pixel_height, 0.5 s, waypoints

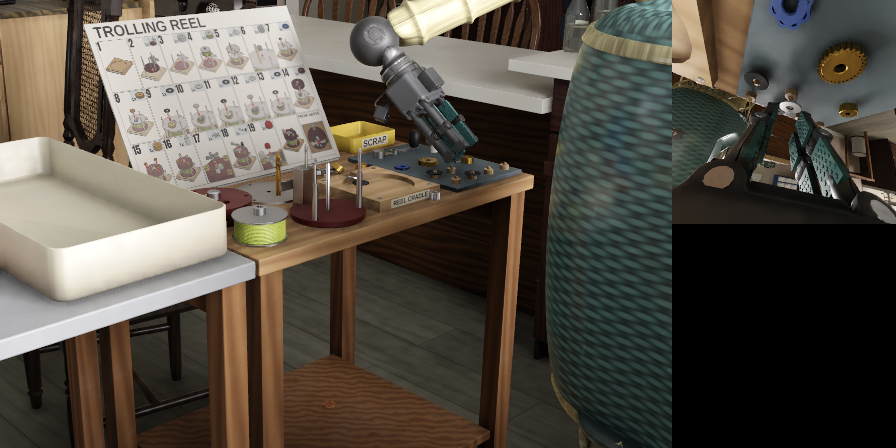R 210 413 1626, 61 70 -37, 53 -1 85, 27. Camera 473, 0 33 95, 100 -1 0

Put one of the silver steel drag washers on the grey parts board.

R459144059503500503498
